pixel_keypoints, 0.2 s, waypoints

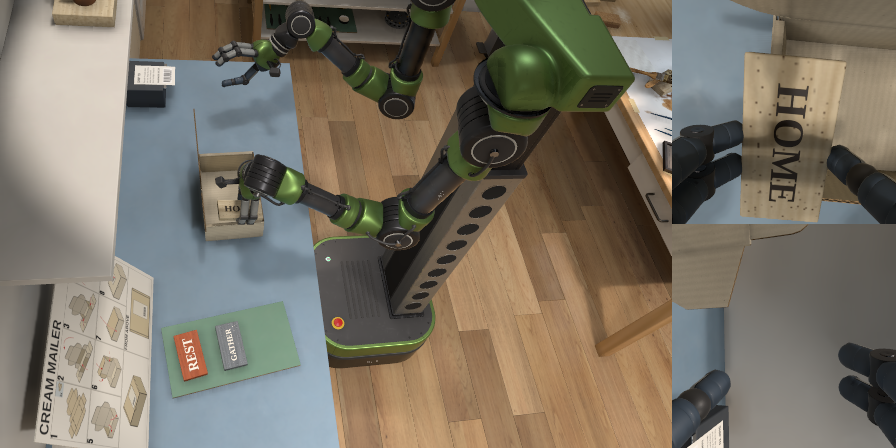R -288 -393 1428, -89 41 -18, -3 -44 -90, 69, tips 0 -44 146, 12 43 147, -12 43 147. L -234 -40 1397, -31 55 78, -20 -84 51, 50, tips 0 35 145, 12 -32 146, -12 -32 147. Base. Camera 1313, 17 -52 -84

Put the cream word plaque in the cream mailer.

R430246500391289502384251497t500500500i500500500m500500500 L410402531401432526403458532t500491499i500507499m500507499 B500500500
